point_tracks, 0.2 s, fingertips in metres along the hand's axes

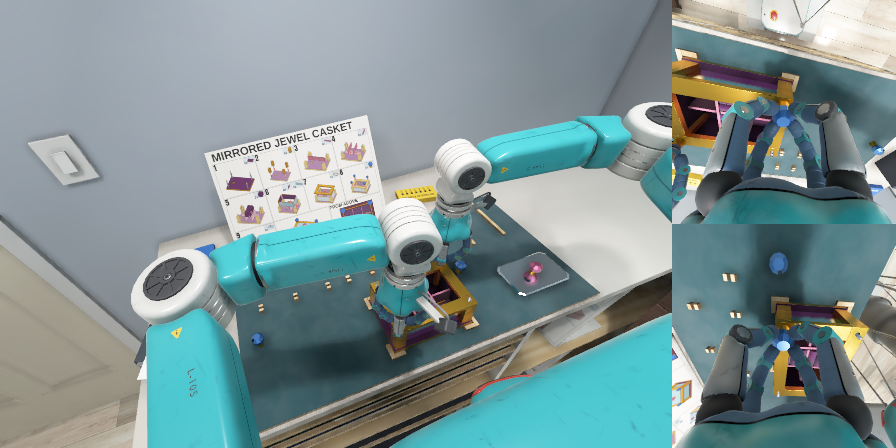R 221 64 632, 9 73 68, -37 66 -66, 19, tips 0 -17 123, 16 0 123, 0 16 123, -16 0 123. L 113 167 536, 9 73 68, -24 68 -70, 19, tips 0 16 123, 17 0 122, 0 -16 123, -15 0 123. Base. Camera 611, -9 -72 -68
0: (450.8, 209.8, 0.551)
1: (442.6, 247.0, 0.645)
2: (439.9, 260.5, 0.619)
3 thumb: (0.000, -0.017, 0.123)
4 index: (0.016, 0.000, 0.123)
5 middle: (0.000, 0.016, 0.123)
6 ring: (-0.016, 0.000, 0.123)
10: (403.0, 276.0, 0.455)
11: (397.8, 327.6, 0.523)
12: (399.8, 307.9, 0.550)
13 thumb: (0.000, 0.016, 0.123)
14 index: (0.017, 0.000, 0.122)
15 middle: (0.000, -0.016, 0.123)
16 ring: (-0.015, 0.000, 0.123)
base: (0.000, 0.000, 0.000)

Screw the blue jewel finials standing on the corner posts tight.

0: (450.8, 209.3, 0.551)
1: (444.6, 250.1, 0.637)
2: (437.4, 256.2, 0.627)
3 thumb: (0.000, -0.009, 0.119)
4 index: (0.005, 0.002, 0.118)
5 middle: (0.000, 0.006, 0.118)
6 ring: (-0.006, 0.002, 0.118)
10: (404.1, 275.6, 0.455)
11: (395.8, 322.1, 0.530)
12: (403.6, 312.5, 0.542)
13 thumb: (0.000, 0.009, 0.120)
14 index: (0.007, 0.000, 0.118)
15 middle: (0.000, -0.005, 0.118)
16 ring: (-0.004, 0.000, 0.118)
